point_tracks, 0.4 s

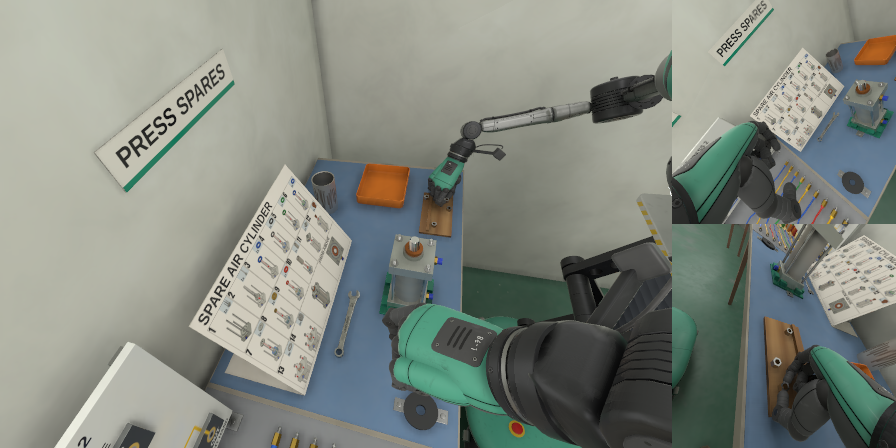R 339 -68 998, 11 67 74, -71 57 -42, 2, tips 18 34 105, 19 59 106, 7 44 73, -10 41 64, -22 39 58. L 105 154 344, 9 67 74, 77 43 -48, 32, tips 16 -15 108, 16 -79 108, 6 -43 74, -10 -40 66, -21 -39 59. Base. Camera 729, -10 -67 -74
0: (449.5, 170.9, 0.910)
1: (445.5, 199.3, 1.003)
2: (441.4, 203.1, 0.994)
3: (0.018, 0.034, 0.105)
4: (0.019, 0.059, 0.106)
5: (0.007, 0.044, 0.073)
6: (-0.010, 0.041, 0.064)
7: (-0.022, 0.039, 0.058)
10: (453.0, 315.2, 0.255)
11: (455.2, 381.6, 0.332)
12: (411.5, 350.7, 0.357)
13: (0.016, -0.015, 0.108)
14: (0.016, -0.079, 0.108)
15: (0.006, -0.043, 0.074)
16: (-0.010, -0.040, 0.066)
17: (-0.021, -0.039, 0.059)
base: (0.000, 0.000, 0.000)

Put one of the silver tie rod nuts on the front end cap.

0: (450.2, 169.3, 0.905)
1: (445.9, 198.1, 0.998)
2: (442.3, 201.6, 0.990)
3: (0.018, 0.038, 0.103)
4: (0.019, 0.055, 0.105)
5: (0.007, 0.044, 0.069)
6: (-0.010, 0.041, 0.060)
7: (-0.020, 0.040, 0.055)
10: (452.8, 314.8, 0.256)
11: (455.0, 381.3, 0.332)
12: (411.3, 350.5, 0.357)
13: (0.016, -0.014, 0.108)
17: (-0.021, -0.039, 0.060)
